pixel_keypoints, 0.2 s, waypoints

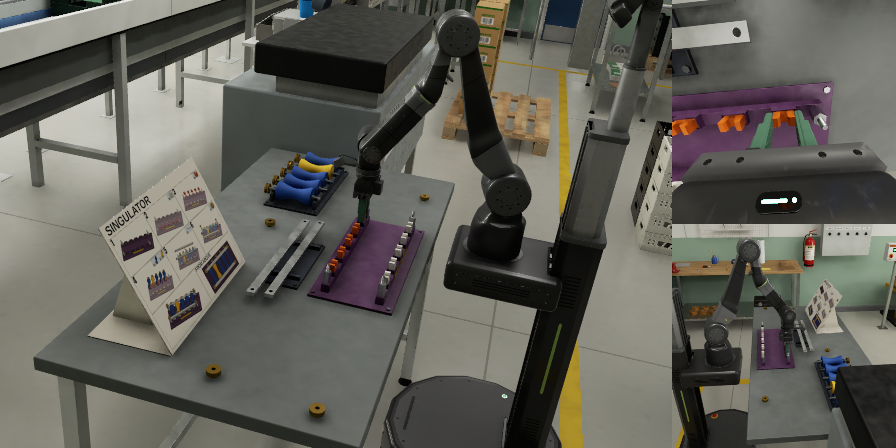R 76 -25 2004, -9 89 46, 27 -42 87, 29. Base. Camera 916, 9 -89 -44

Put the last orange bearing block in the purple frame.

R530428500523492498529479503 B500500500
